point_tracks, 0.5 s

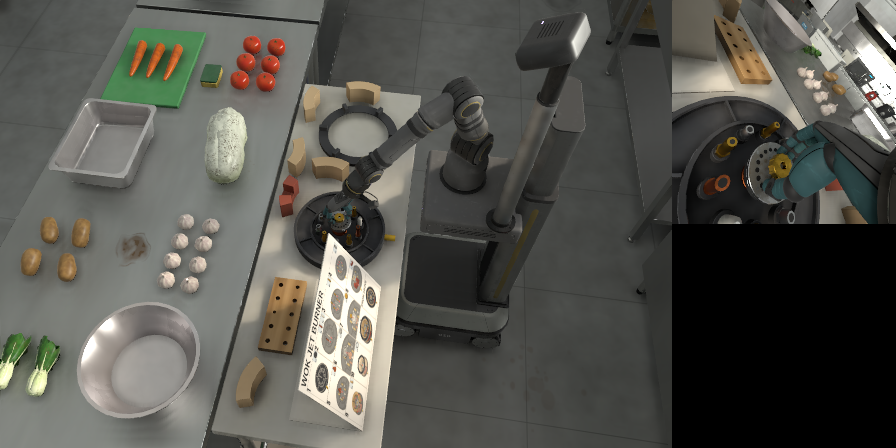R 12 -17 1786, 11 53 84, -97 23 -2, 33, tips 12 17 105, 18 62 105, 4 62 105. Base. Camera 1560, -1 -56 -83
0: (334.8, 194.7, 1.685)
1: (347.4, 215.3, 1.787)
2: (330.5, 219.4, 1.785)
3: (0.012, 0.017, 0.105)
4: (0.018, 0.062, 0.105)
5: (0.004, 0.062, 0.105)
base: (0.000, 0.000, 0.000)

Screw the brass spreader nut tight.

0: (336.9, 195.5, 1.679)
1: (342.0, 209.6, 1.795)
2: (335.4, 223.6, 1.772)
3: (0.012, 0.016, 0.105)
4: (0.018, 0.063, 0.105)
5: (0.004, 0.061, 0.105)
